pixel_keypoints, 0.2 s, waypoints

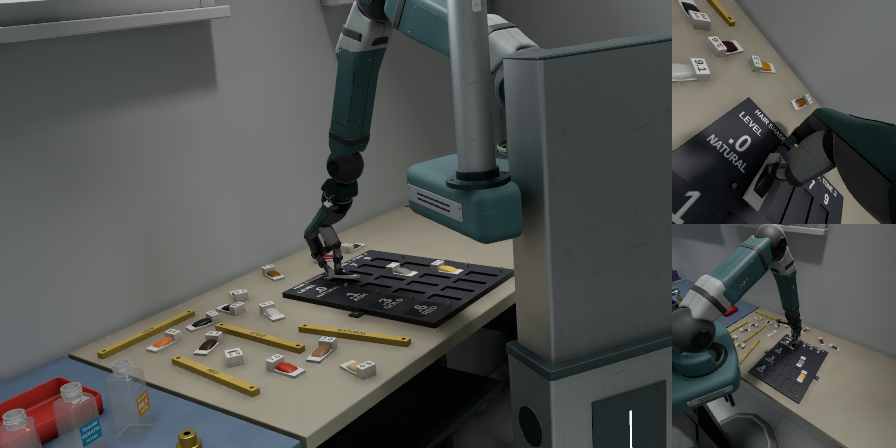R -10 91 1711, 31 93 19, -74 11 66, 6, tips 15 31 124, 16 60 125, 7 45 64. Base. Camera 582, -11 -96 -26

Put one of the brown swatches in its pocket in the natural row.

R477489501498565502491566500t501507498i501494498m500500500 B500500500
